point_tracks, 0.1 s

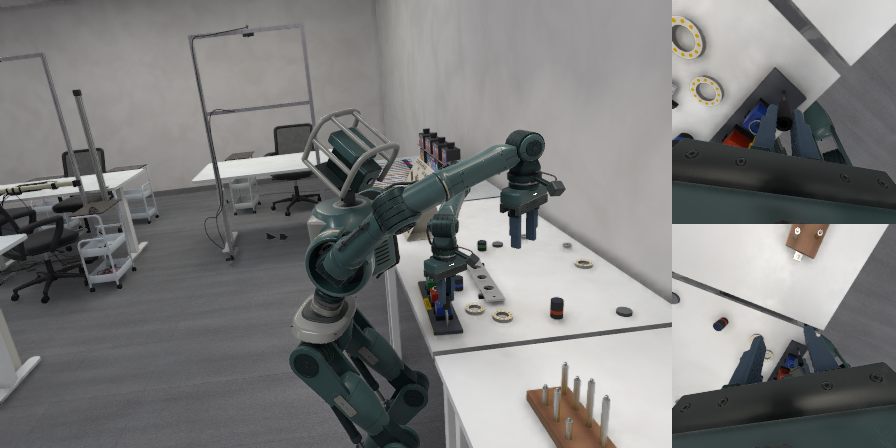R 417 32 1073, 12 94 33, -78 29 -55, 49. L 300 200 1312, 10 94 33, -86 25 -44, 17. Base. Camera 747, -11 -94 -32
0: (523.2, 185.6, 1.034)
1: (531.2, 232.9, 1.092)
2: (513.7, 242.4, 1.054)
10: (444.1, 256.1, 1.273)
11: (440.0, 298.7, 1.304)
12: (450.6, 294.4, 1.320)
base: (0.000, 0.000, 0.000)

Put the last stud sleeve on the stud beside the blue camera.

0: (523.2, 185.6, 1.034)
1: (531.2, 233.0, 1.092)
2: (513.7, 242.4, 1.054)
10: (444.1, 257.1, 1.274)
11: (442.5, 298.7, 1.309)
12: (448.2, 296.3, 1.318)
